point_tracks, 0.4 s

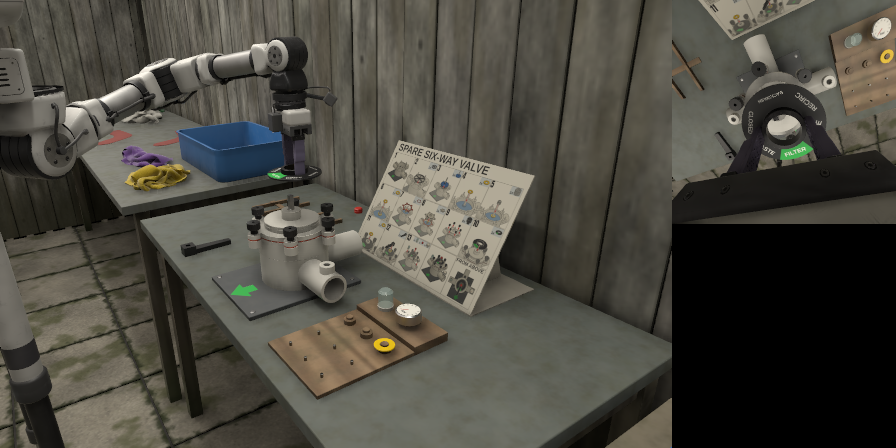R -88 -124 1077, 4 93 36, 40 32 -86, 56. Base. Camera 1310, -3 -93 -37
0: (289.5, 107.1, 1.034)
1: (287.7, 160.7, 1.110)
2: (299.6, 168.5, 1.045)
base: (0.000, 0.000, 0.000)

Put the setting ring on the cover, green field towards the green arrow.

0: (284.6, 135.7, 1.067)
1: (283.6, 186.6, 1.138)
2: (293.2, 194.3, 1.082)
